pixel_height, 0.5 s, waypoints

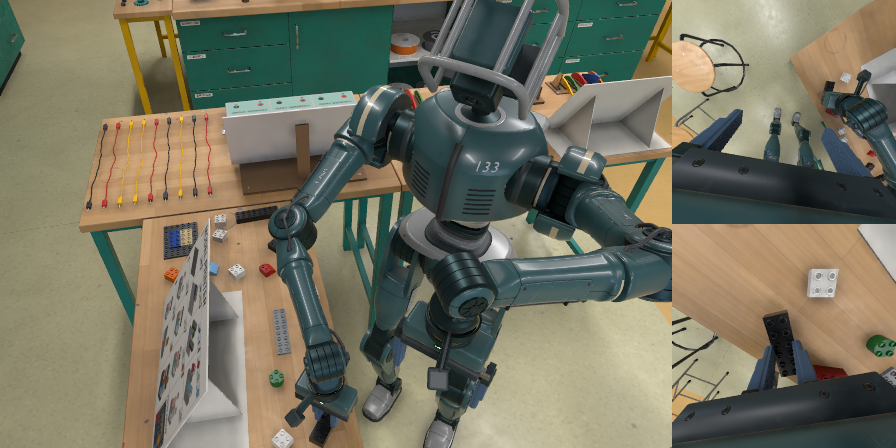R -8 994 476, 1 100 0, -89 1 45, 25. L 153 673 384, 0 100 0, -84 0 55, 110. Base. Camera 1044, 1 69 72, 100 -1 0

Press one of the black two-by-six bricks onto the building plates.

R327323164501522501475 L435376371 B500500500
